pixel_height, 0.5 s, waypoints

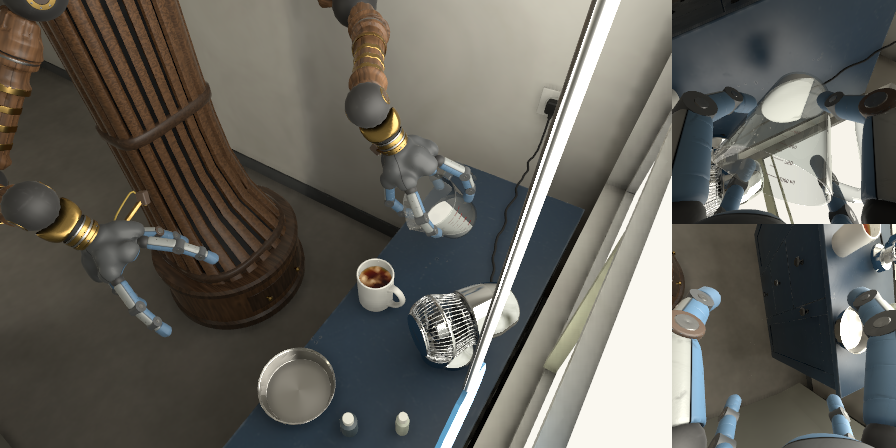R -384 748 524, 55 83 1, 8 -4 -100, 195, tips 0 -110 179, 109 0 179, 0 109 179, -109 0 179. L 163 736 685, 51 85 -12, 18 3 98, 121, tips 0 67 179, 60 2 179, 0 -73 178, -66 2 179. Camera 900, -6 75 66, 100 7 0

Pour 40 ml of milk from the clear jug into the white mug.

R172280152500500500500 L423227158522527484485t500484497i480502495m499516499r522502495
